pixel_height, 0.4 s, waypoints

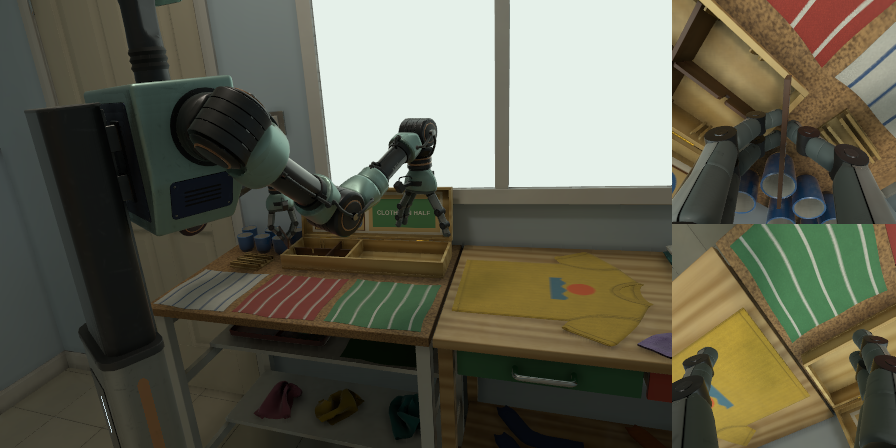R 180 394 1152, 0 100 0, -63 0 78, 126, tips 0 -75 146, 12 74 147, -12 74 147. L -219 493 1479, 2 100 0, -95 2 -30, 0, tips 0 9 145, 12 -7 146, -12 -7 146. Base. Camera 599, -3 30 95, 99 10 0

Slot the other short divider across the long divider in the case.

R422224205500500500500 L299234105500553496500t500477487i500519490m500518491 B500500500
